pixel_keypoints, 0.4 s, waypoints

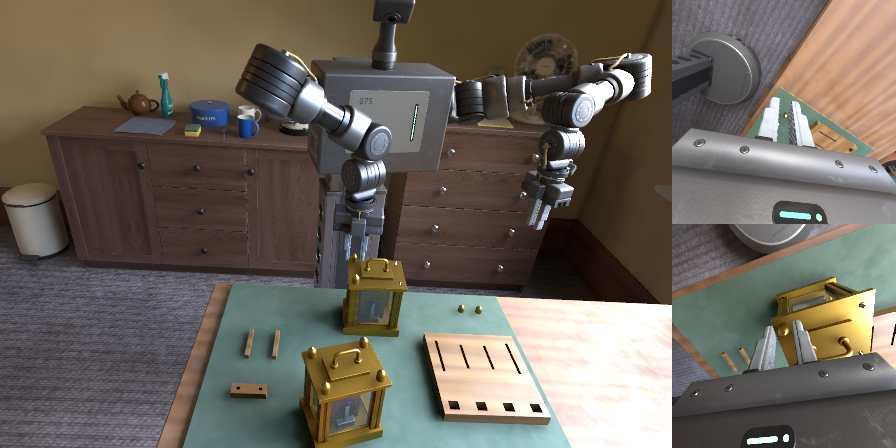R 44 72 1056, -7 86 50, 100 9 -2, 24. L 506 -4 1134, -7 86 50, 38 49 -79, 14. Base. Camera 765, 7 -86 -50

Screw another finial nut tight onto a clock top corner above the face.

R522478500513545497521543504 L711432499701501500691492500 B500500500
